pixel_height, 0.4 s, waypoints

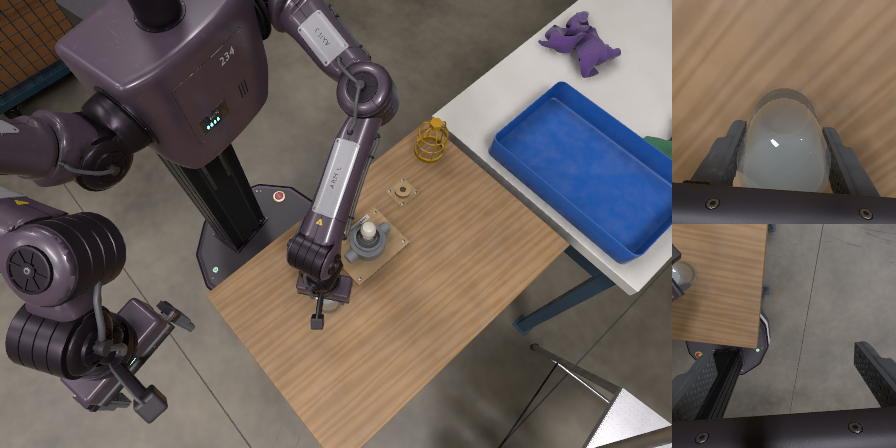R -264 625 71, 0 100 0, -60 0 -80, 110. L -57 1036 258, 0 100 0, -98 0 21, 59. Base. Camera 1095, -3 92 39, 100 4 0

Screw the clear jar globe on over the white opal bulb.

R153360470500500500500 L330280134500482501494 B500500500
